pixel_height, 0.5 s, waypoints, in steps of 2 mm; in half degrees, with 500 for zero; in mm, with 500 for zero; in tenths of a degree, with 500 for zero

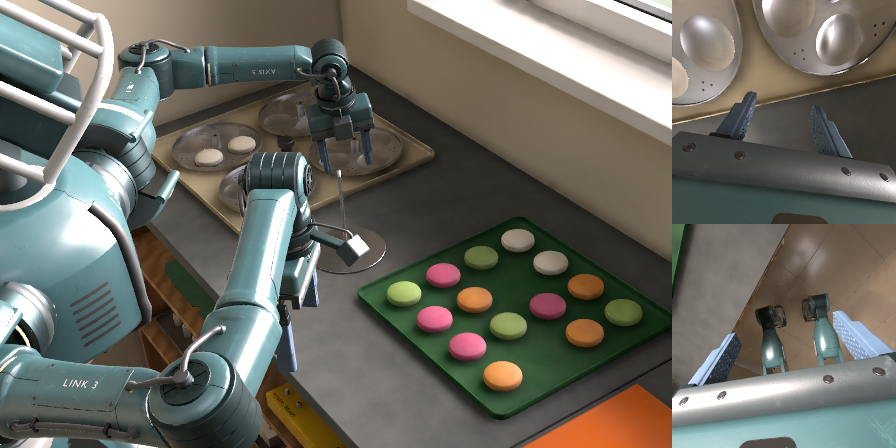R -118 829 1025, 0 100 0, -19 0 -98, 110. L -68 997 1693, 7 99 11, 98 -8 16, 64. Base. Camera 1824, -5 55 83, 100 9 0

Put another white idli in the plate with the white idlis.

R297328497 L435192414510569499500 B500500500
